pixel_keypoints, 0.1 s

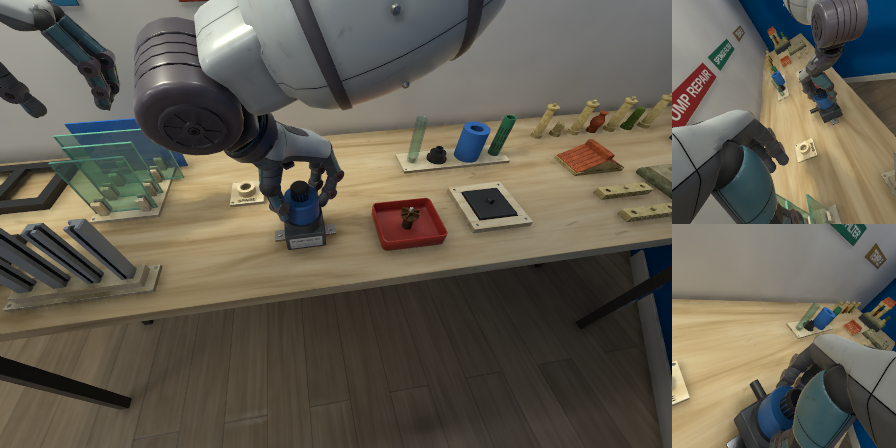R -58 -40 470, -2 65 76, 75 -49 44, 48, tips 15 21 153, 33 90 155, 5 89 155. L -386 -180 396, -1 66 75, -93 27 -24, 64, tips 21 -16 153, 30 -100 155, 5 -100 155. Camera 1266, 0 -66 -76

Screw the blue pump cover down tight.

R456372500450469521480461477t514545487i497471491m501483495 L153152496194320496265305499t500500500i500500500m500500500
